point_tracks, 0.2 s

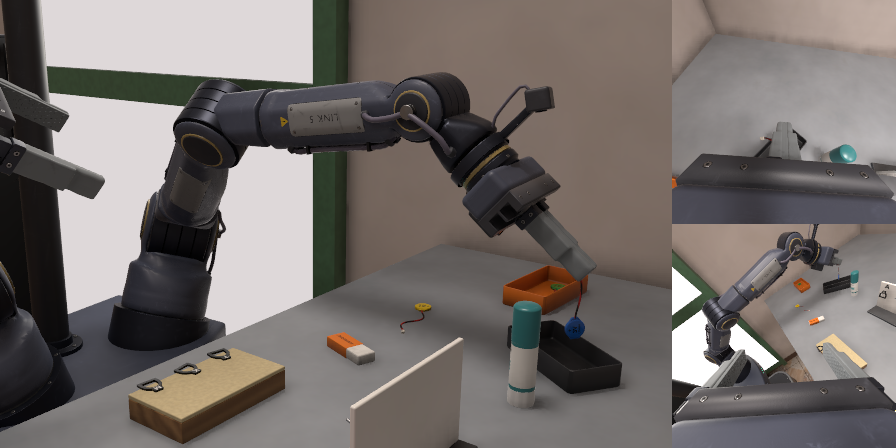R -235 -67 675, 64 31 70, 49 55 -68, 110. L 240 40 756, 63 73 -25, -55 21 -81, 0. Camera 340, 1 -97 -25
0: (-71.0, 87.5, 0.591)
1: (49.8, 113.8, 0.719)
2: (86.5, 185.1, 0.631)
10: (495.2, 176.2, 0.785)
11: (575.6, 266.6, 0.748)
12: (581.6, 261.5, 0.764)

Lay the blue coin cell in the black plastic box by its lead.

0: (-70.7, 87.3, 0.591)
1: (49.8, 113.8, 0.720)
2: (86.8, 184.9, 0.631)
10: (504.0, 180.2, 0.766)
11: (587.7, 273.0, 0.733)
12: (592.4, 267.5, 0.750)
